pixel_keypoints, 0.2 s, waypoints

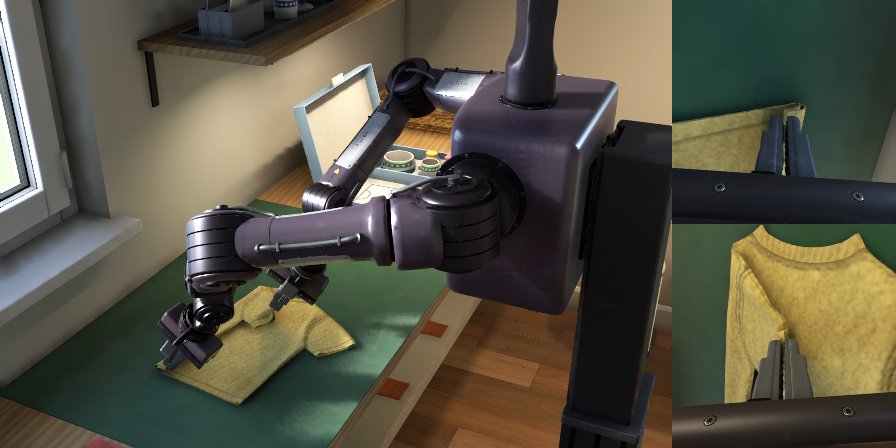R -119 161 1672, -47 60 65, 82 57 6, 2. L -306 256 1528, -47 60 65, -71 -69 12, 2. Base. Camera 954, -2 -89 -46

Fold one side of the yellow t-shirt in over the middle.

R470573500440619500447626500 L360655500334701500340710500 B500500500
